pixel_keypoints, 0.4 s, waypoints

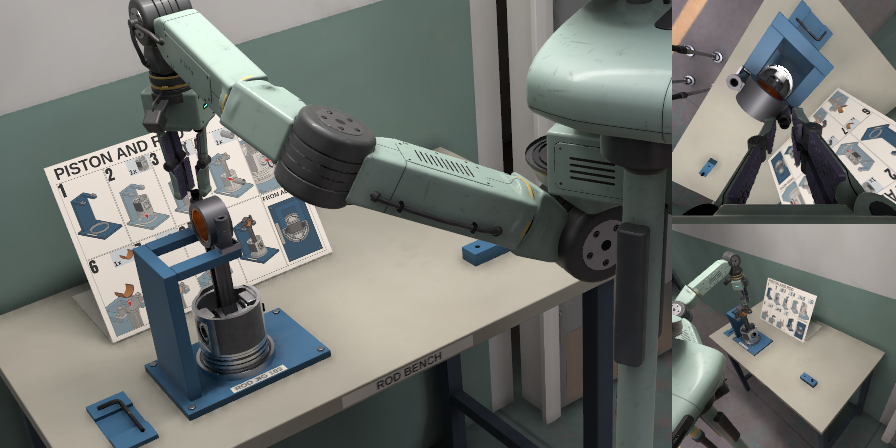R -204 -60 1555, 11 88 47, -94 -6 33, 20. Base. Camera 1711, -11 -88 -47

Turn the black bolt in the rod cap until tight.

R343321500371433504344439497 B500500500
